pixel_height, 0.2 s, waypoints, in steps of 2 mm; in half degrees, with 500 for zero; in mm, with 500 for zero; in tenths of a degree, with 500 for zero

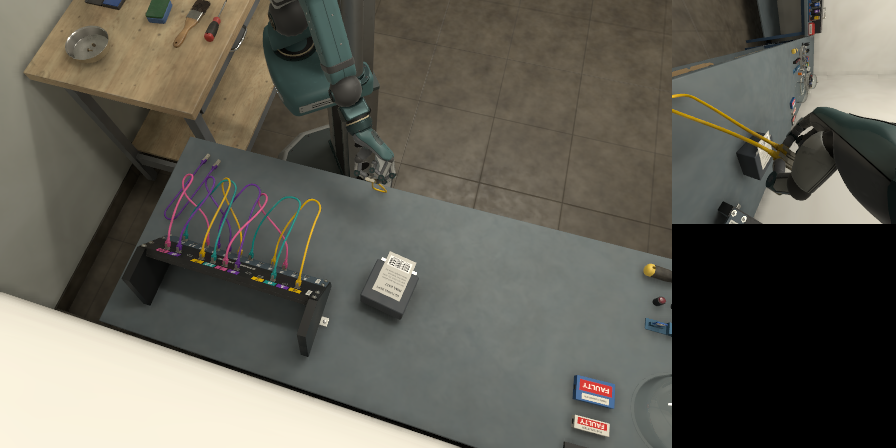R 34 1046 536, -25 73 -64, 93 1 -36, 11, tips 18 28 107, 18 64 108, 6 45 63. Base. Camera 2090, -5 93 38, 100 5 0

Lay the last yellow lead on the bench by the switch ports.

R366195501500503500489t500505498i501492496m500500500 B500500500
